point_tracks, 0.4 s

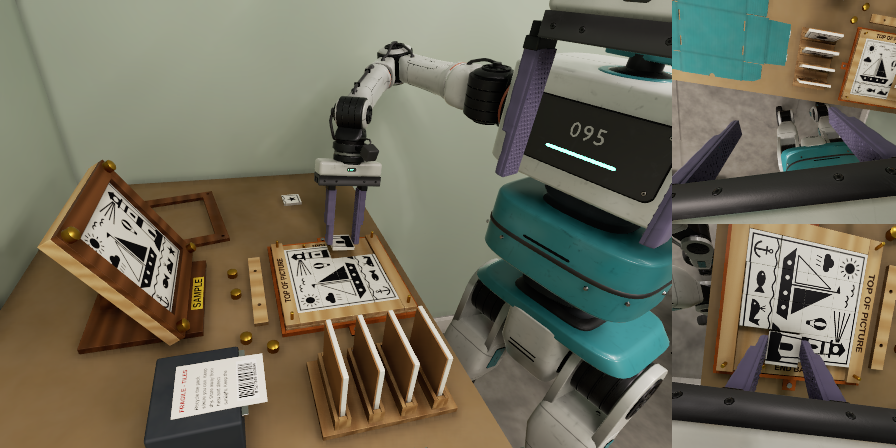R 13 30 847, -7 95 30, -96 1 -27, 47. L 213 -29 353, -5 84 53, -52 -48 71, 128. Base. Camera 1391, 5 -84 -53
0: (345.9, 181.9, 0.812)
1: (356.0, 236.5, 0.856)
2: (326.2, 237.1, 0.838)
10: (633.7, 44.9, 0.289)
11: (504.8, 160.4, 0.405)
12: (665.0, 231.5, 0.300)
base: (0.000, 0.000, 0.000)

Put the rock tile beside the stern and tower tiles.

0: (346.3, 190.9, 0.821)
1: (354.5, 244.5, 0.866)
2: (327.7, 245.0, 0.849)
10: (633.5, 44.9, 0.289)
11: (504.7, 160.4, 0.405)
12: (664.9, 231.6, 0.300)
